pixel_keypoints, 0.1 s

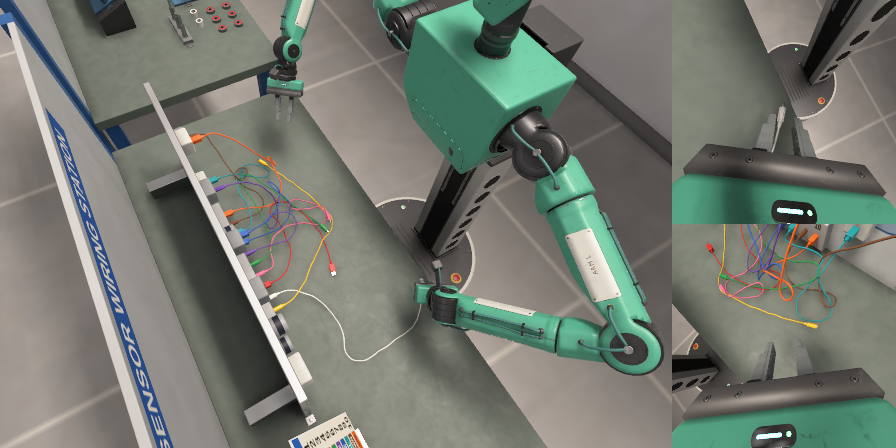R -173 -353 1368, -11 89 44, -99 -15 5, 27. L 271 180 1227, -2 -12 99, 100 5 2, 24. Base. Camera 1216, 3 -48 -88

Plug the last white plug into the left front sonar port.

R449283500 L599606509596589508581588508 B500500500
